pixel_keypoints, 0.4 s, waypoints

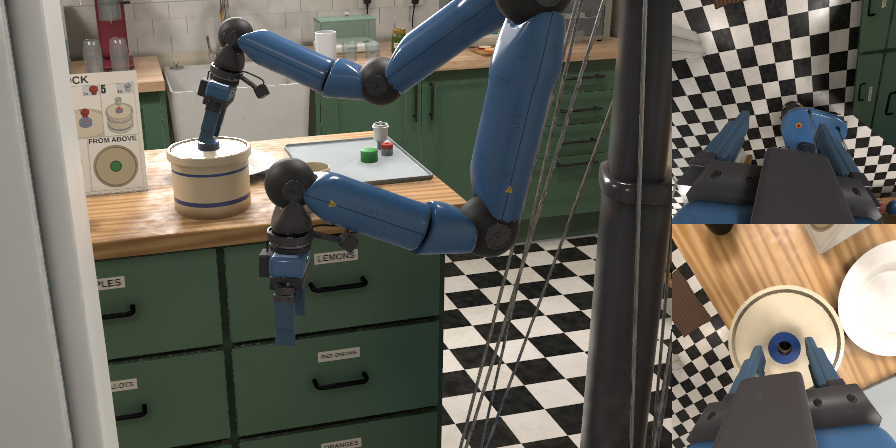R -275 -197 1893, -30 88 36, 10 -35 93, 58. L -70 151 1341, -1 94 34, 10 -33 94, 94. Base. Camera 638, -3 -94 -35

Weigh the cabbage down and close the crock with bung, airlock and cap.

R409266516391348520401338514 L454536500 B500500500
